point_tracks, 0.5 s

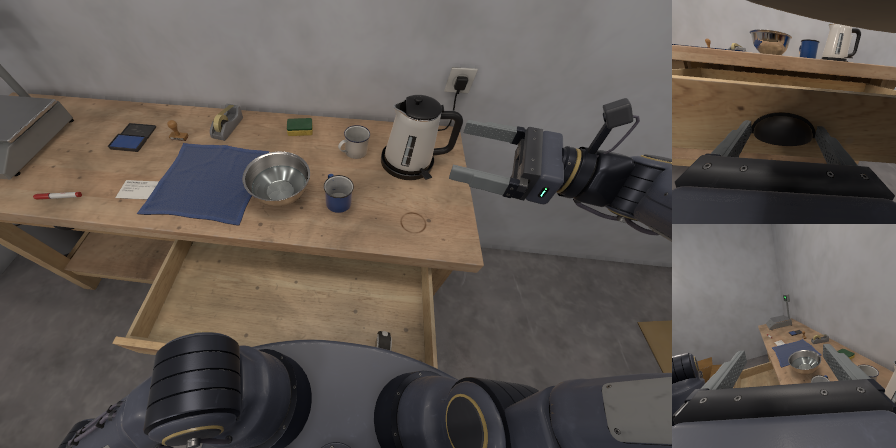R 199 -114 445, -91 -30 29, 42 -72 55, 110. L -158 395 741, 12 -77 62, 99 10 -7, 92. Camera 883, 0 -56 -83
0: (554.1, 167.6, 0.410)
1: (457.7, 174.9, 0.409)
2: (472.3, 125.3, 0.481)
10: (259.3, 436.3, 0.667)
11: (294.3, 381.4, 0.737)
12: (251.3, 375.2, 0.745)

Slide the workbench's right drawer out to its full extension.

0: (533.2, 201.7, 0.447)
1: (444.5, 217.5, 0.456)
2: (455.5, 166.6, 0.523)
10: (258.9, 438.9, 0.664)
11: (297.7, 384.1, 0.735)
12: (247.6, 377.0, 0.744)
